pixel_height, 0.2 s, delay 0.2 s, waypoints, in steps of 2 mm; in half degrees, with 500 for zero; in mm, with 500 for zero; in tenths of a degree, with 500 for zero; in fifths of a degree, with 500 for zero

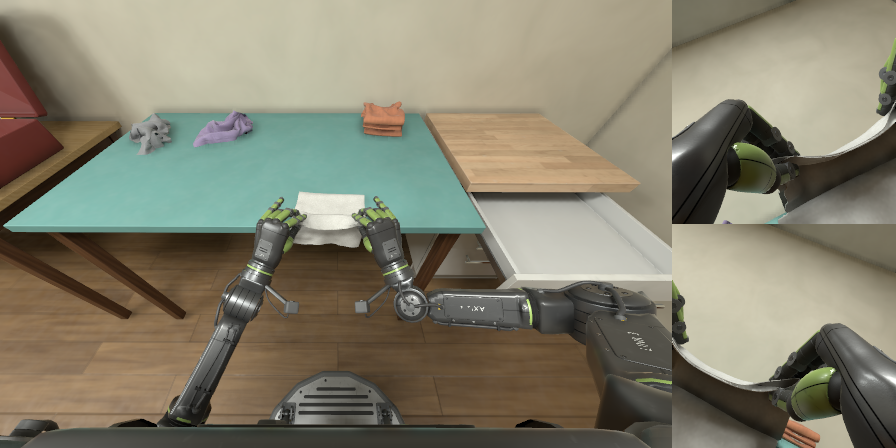R 54 396 378, -40 21 89, -9 -98 19, 0, tips 16 38 125, 21 50 126, 4 49 126, -13 47 121, -28 90 109. L -89 399 378, 41 22 89, -10 98 -20, 0, tips 15 -38 125, 23 -50 126, 4 -49 126, -12 -47 122, -28 -90 109. Base. Head 0 48. Camera 1250, 0 74 67, 100 0 0

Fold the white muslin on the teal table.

R357225416519500509500t501519493i498488495m500493496r500502500l500499500 L300226415519500491501t501479492i497512495m501507496r500499500l501501500 B500500500
